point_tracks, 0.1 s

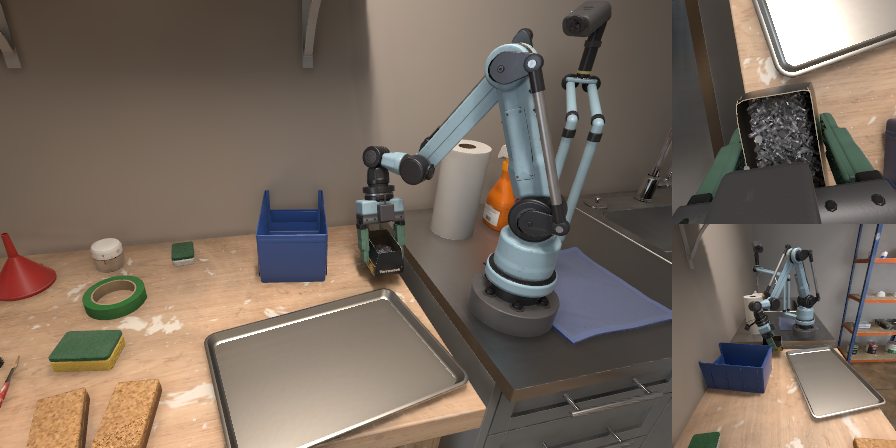R 103 67 895, 7 99 13, -96 10 -25, 71. Camera 545, 3 -88 -48
0: (378.2, 199.4, 0.880)
1: (400.1, 250.8, 0.906)
2: (361.8, 255.5, 0.884)

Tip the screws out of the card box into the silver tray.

0: (380.8, 201.1, 0.866)
1: (398.7, 256.3, 0.880)
2: (358.3, 255.3, 0.879)
